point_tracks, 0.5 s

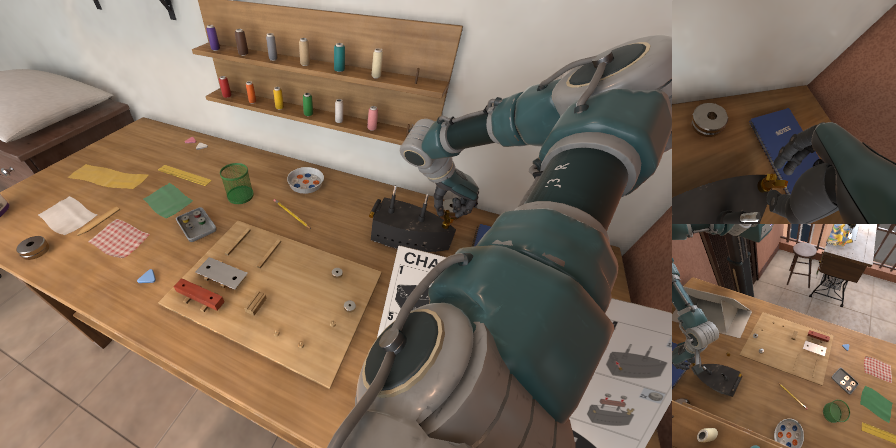R 273 -32 774, 1 72 69, 100 -7 6, 25, tips 15 27 124, 23 67 125, 6 67 125, -10 40 66, -22 39 59. Base. Head -60 45. Camera 658, 0 -71 -71
0: (461.7, 167.9, 0.691)
1: (439.4, 210.4, 0.773)
2: (457.7, 209.2, 0.776)
3: (0.015, 0.027, 0.124)
4: (0.023, 0.067, 0.125)
5: (0.006, 0.067, 0.125)
6: (-0.010, 0.040, 0.066)
7: (-0.022, 0.039, 0.059)
base: (0.000, 0.000, 0.000)
head: (-1.039, 0.779)

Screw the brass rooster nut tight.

0: (462.6, 166.1, 0.673)
1: (442.8, 213.1, 0.747)
2: (455.0, 205.1, 0.767)
3: (0.014, 0.026, 0.125)
5: (0.006, 0.068, 0.125)
7: (-0.021, 0.039, 0.059)
